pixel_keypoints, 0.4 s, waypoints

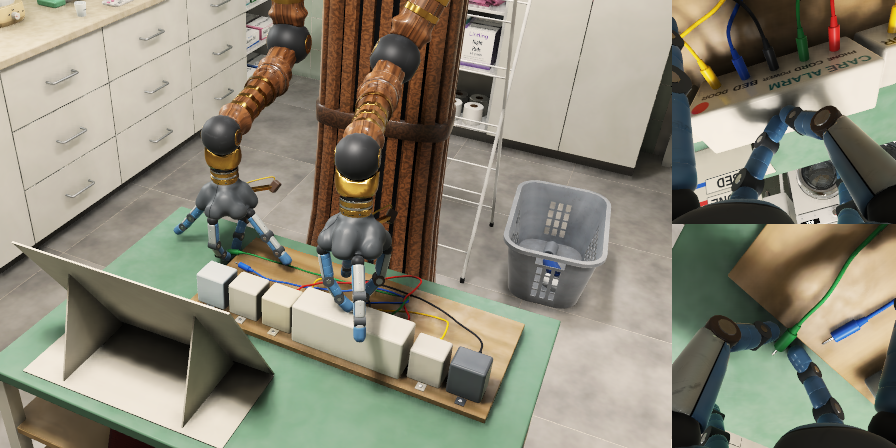R -237 57 1680, -1 85 53, -43 48 -77, 20, tips 0 -20 179, 143 0 160, 0 19 178, -141 0 162. L 31 147 1389, -2 93 36, 100 -1 8, 0, tips 0 7 179, 129 0 171, 0 -7 179, -116 0 177. Camera 1854, 5 -84 -55

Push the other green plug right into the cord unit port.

R391469500399530500391544499i503500498m500500500r495500495 L517536505520624505509624505t500492496i500500500m500510494r500500500
